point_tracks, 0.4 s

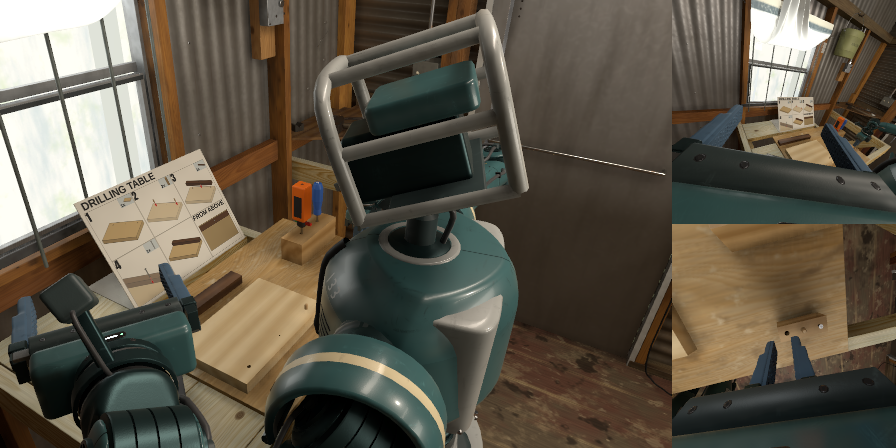R 64 43 1331, -6 80 60, 50 -50 71, 21. L -220 66 467, -49 -39 78, 87 -21 45, 110. Base. Camera 1702, 3 -87 -50
0: (363.2, 202.1, 1.259)
1: (355.4, 243.1, 1.316)
2: (362.6, 235.1, 1.346)
10: (120.5, 372.1, 0.373)
11: (170.6, 274.9, 0.496)
12: (20.5, 313.3, 0.438)
base: (0.000, 0.000, 0.000)

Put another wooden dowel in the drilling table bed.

0: (368.4, 200.7, 1.313)
1: (362.4, 242.8, 1.357)
2: (369.1, 236.1, 1.389)
10: (120.5, 372.1, 0.374)
11: (170.5, 275.0, 0.496)
12: (20.5, 313.4, 0.438)
